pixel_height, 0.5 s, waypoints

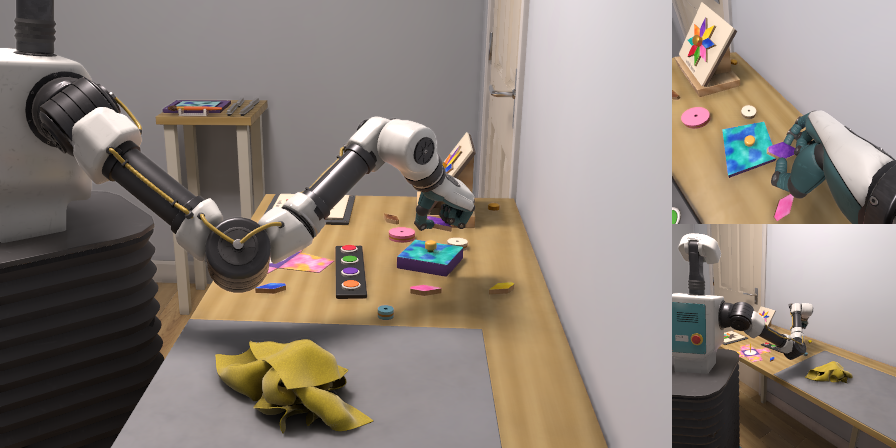R 177 477 1313, -12 95 30, 93 0 38, 11, tips 17 28 106, 18 64 108, 7 45 65, -10 42 58, -21 41 53. Base. Camera 568, 0 33 94, 100 1 0

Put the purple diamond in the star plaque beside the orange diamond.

R409207089505457503497t500501499i501496498m500500500r500500500l500500500 B500500500
